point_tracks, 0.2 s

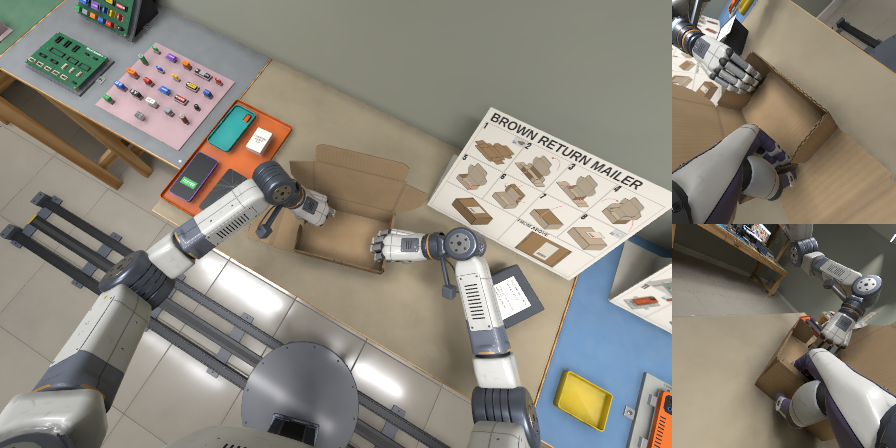R 127 90 835, -23 27 94, -97 -19 -18, 4, tips 15 40 121, 20 59 125, 4 59 122, -12 67 121, -27 72 109. L -76 -18 867, -19 7 98, -91 -38 -15, 0, tips 18 -37 124, 22 -52 126, 4 -51 126, -17 -104 124, -28 -49 110. Base. Camera 1645, 2 -31 -95
0: (403.1, 248.5, 0.722)
1: (387.8, 258.2, 0.837)
2: (379.3, 256.7, 0.833)
3: (0.015, 0.040, 0.121)
4: (0.020, 0.059, 0.125)
5: (0.004, 0.059, 0.122)
6: (-0.012, 0.067, 0.121)
7: (-0.027, 0.072, 0.109)
10: (312.3, 211.9, 0.750)
11: (303.7, 214.9, 0.866)
12: (310.5, 217.7, 0.869)
13: (0.018, -0.037, 0.124)
14: (0.022, -0.052, 0.126)
15: (0.004, -0.051, 0.126)
16: (-0.017, -0.104, 0.124)
17: (-0.028, -0.049, 0.110)
base: (0.000, 0.000, 0.000)

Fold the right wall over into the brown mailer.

0: (402.5, 247.5, 0.722)
1: (386.6, 257.3, 0.836)
2: (379.5, 256.0, 0.832)
3: (0.018, 0.065, 0.109)
4: (0.020, 0.038, 0.116)
5: (0.004, 0.056, 0.121)
6: (-0.012, 0.064, 0.121)
7: (-0.027, 0.070, 0.109)
10: (312.7, 213.0, 0.763)
11: (302.3, 216.3, 0.877)
12: (308.9, 219.2, 0.881)
13: (0.020, -0.051, 0.120)
14: (0.021, -0.044, 0.123)
15: (0.004, -0.048, 0.126)
16: (-0.015, -0.102, 0.125)
